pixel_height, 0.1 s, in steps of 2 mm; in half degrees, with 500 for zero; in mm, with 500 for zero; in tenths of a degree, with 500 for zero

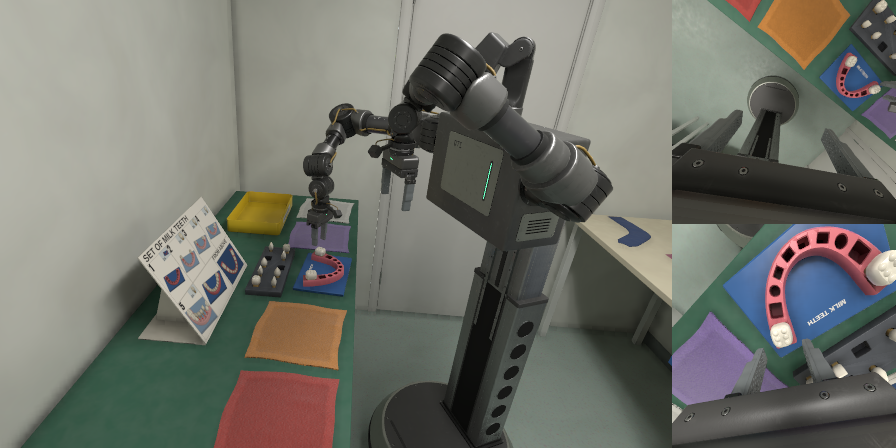R -25 689 1321, -1 100 0, -50 0 -87, 50. L 177 375 978, 0 100 0, -33 0 94, 110. Base. Camera 1588, 2 43 90, 100 -6 0

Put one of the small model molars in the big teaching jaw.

R315237452500513500500 L394197606
